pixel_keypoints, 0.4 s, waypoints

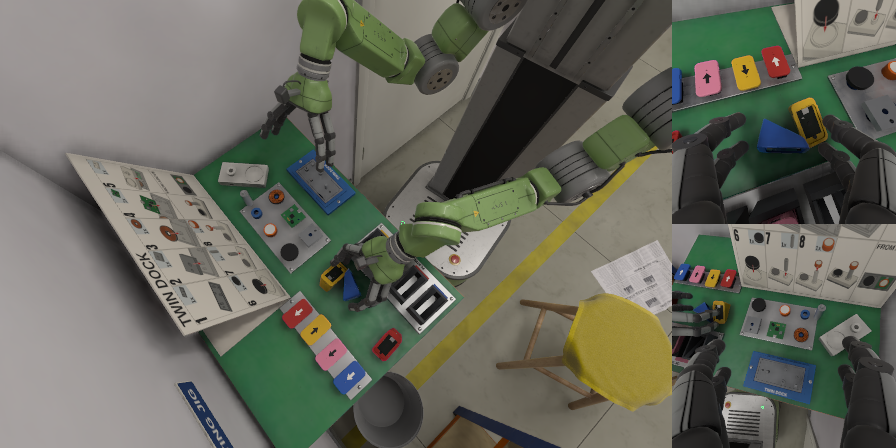R -82 -162 728, -26 75 61, -81 -51 28, 126, tips 18 -74 147, 18 74 147, -18 74 147, -18 -74 147. L 31 127 760, -57 50 65, -37 -86 34, 86, tips 18 51 147, 18 -51 146, -18 -50 147, -18 50 147. Base. Camera 798, -3 -36 -93

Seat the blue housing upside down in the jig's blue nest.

R472300500 L549549504503551505524621502t500500500i500500500m500511500r500489500 B500500500
